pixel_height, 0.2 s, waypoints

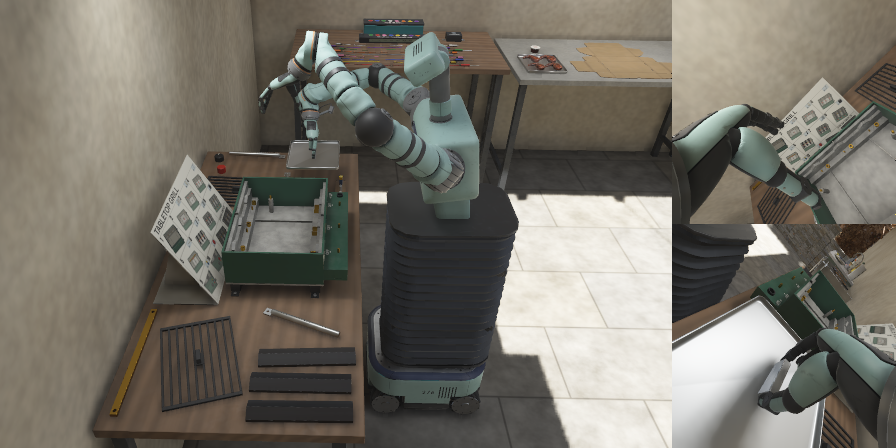R -73 1020 1835, 1 100 1, -2 1 -100, 29, tips 13 11 104, 12 68 105, 5 37 53. L -144 667 1439, 0 100 0, 100 0 -2, 81, tips 13 10 103, 18 -89 104, 3 -90 105. Base. Camera 1176, 1 59 81, 100 -1 0

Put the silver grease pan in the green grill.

R309151180499500500485t501517497i502483497m500500501 L281108509500500500500 B500500500
